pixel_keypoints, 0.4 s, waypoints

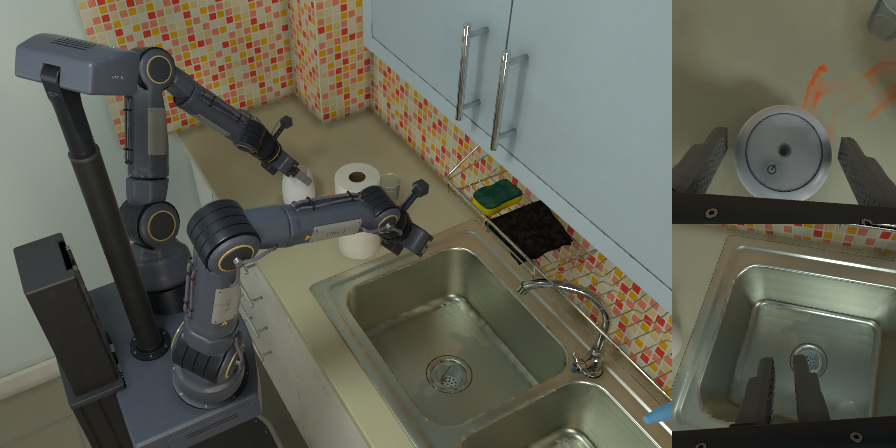R 171 43 1491, 44 31 84, 70 46 -54, 14. L -106 -141 1965, 49 35 80, 60 53 -60, 88. Base. Camera 1339, -4 -73 -68

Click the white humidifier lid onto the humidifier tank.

R560503500 L437385494 B500500500
